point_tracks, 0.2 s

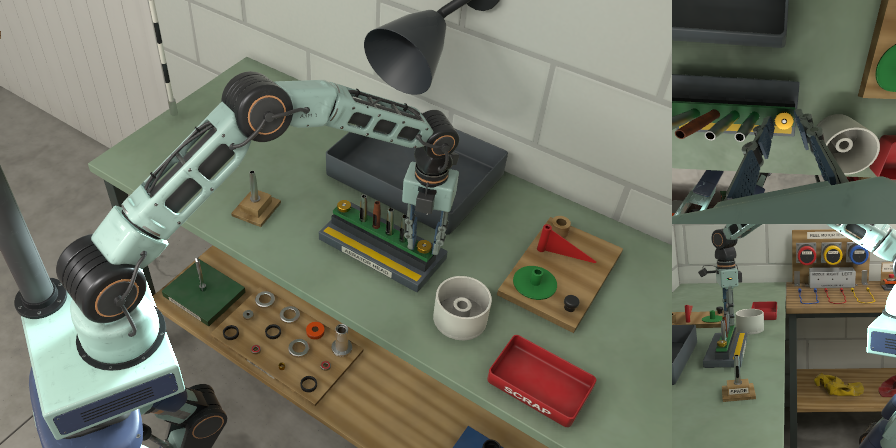R 182 35 1547, 1 70 72, 95 22 -23, 38. Base. Camera 2025, -1 -70 -71
0: (428.0, 197.8, 1.462)
1: (409.9, 236.8, 1.554)
2: (437.5, 243.1, 1.541)
base: (0.000, 0.000, 0.000)

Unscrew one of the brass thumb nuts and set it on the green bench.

0: (428.1, 198.1, 1.462)
1: (413.5, 232.9, 1.563)
2: (434.3, 248.0, 1.533)
